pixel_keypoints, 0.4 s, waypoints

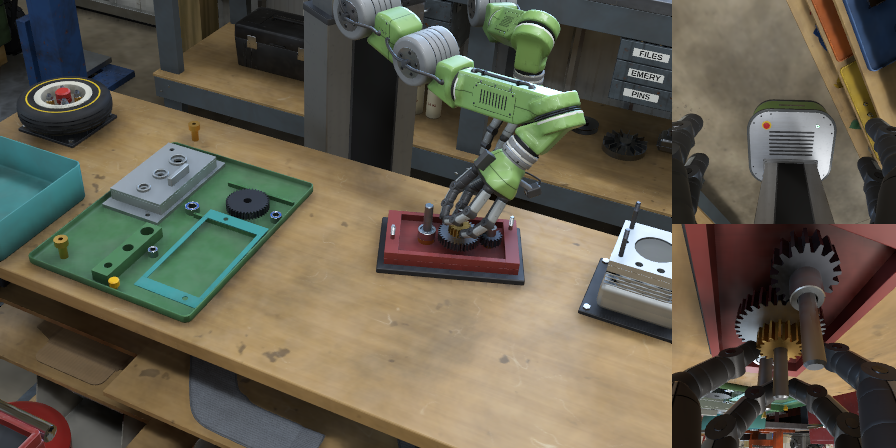R 209 -7 1536, -62 69 38, 19 60 -78, 32, tips 18 -26 147, 18 22 146, -18 8 146, -18 -6 146. L 377 -161 1829, -2 80 60, -84 31 -44, 126, tips 18 74 147, 18 -74 147, -18 -74 147, -18 74 147. Base. Camera 984, 2 -80 -60

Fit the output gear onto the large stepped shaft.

R664421500612476503623509497t500494500i500507500m500519500r500480500 B500500500
